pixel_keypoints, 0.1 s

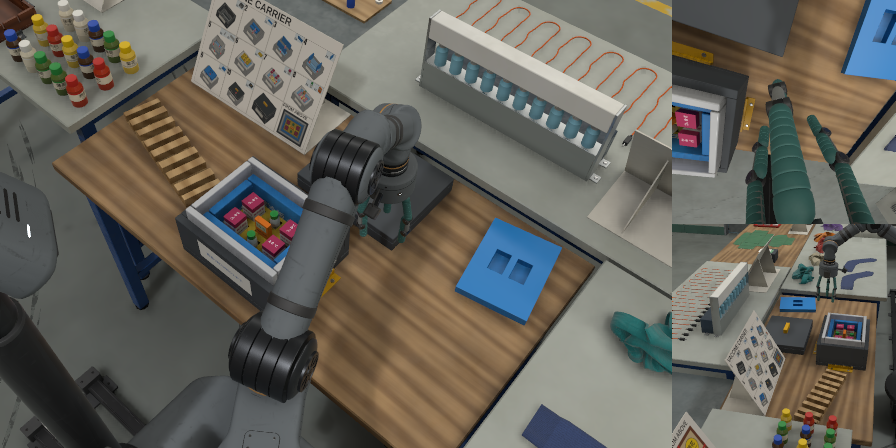R 100 2 1436, 0 57 82, 94 -27 19, 75. Base. Camera 1345, 2 -59 -81

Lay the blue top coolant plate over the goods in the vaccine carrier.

R578455495548514497597501494
